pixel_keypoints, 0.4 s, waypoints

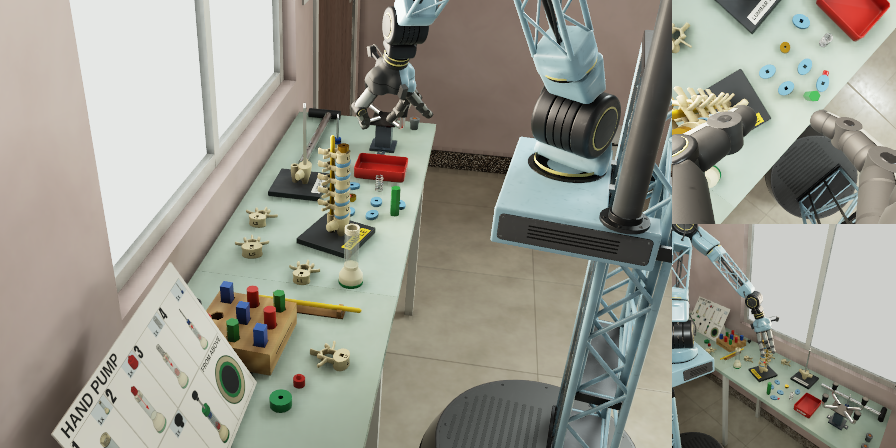R 106 -259 1832, -16 61 77, 89 -25 38, 50, tips 0 -38 176, 30 125 157, 0 35 178, -30 123 159. Camera 1815, 2 -86 -51

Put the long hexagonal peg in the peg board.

R563348559544399563573396553t500500500i500499500m500500500r500502498
